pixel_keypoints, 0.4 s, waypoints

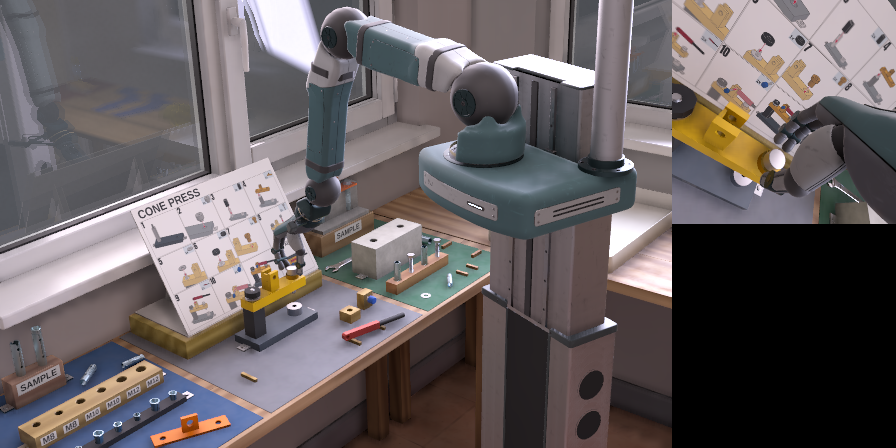R -103 96 2168, 5 93 35, -66 -23 71, 38, tips 14 19 125, 24 72 125, 7 71 125. Base. Camera 1070, -5 -92 -39

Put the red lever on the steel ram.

R451485499461563500448554498t501502500i500501500m500501500 B500500500
